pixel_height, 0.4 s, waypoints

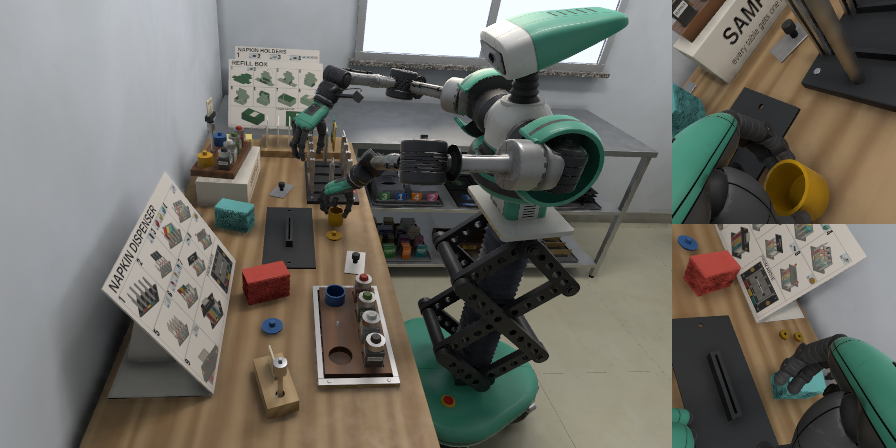R -39 518 1200, 0 100 0, -71 0 -71, 51, tips 15 13 124, 24 80 125, 6 80 125, -10 40 66, -22 39 59. L 49 709 1205, 0 100 0, 90 0 -43, 41, tips 15 -19 124, 24 -75 125, 6 -75 125, -10 -40 62, -21 -40 56. Base. Camera 751, 4 53 85, 100 -7 0

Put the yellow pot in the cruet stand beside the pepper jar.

R309152233500500500499t500500500i500500500m500500500r500500499l500500500 L337196103501502500485t501486498i499508499m500508499r500500496l500500497 B500500500
